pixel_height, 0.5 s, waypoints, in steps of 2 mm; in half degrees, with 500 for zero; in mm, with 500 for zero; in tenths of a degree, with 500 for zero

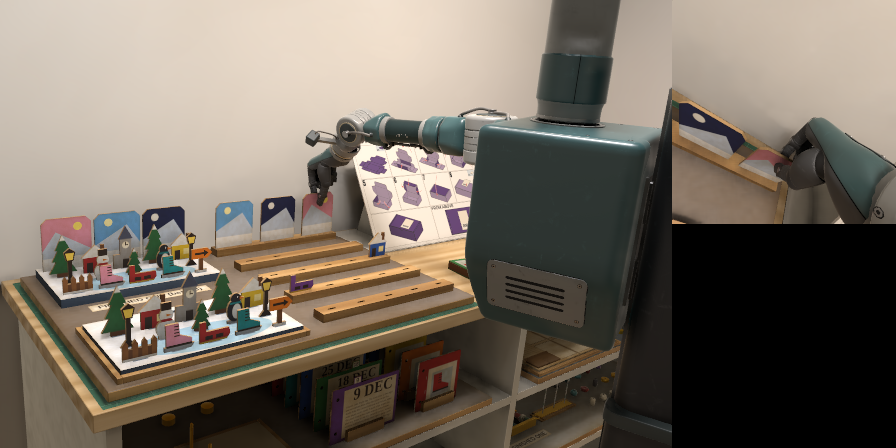R -21 362 1525, -4 100 6, -55 -7 83, 0, tips 15 38 124, 17 52 126, 7 44 70, -10 40 62, -21 40 56. Base. Camera 1280, 2 27 96, 100 -6 0

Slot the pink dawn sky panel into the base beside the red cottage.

R317198459500500500501t501510497i501489496m500500495r500501495l500501496 B500500500
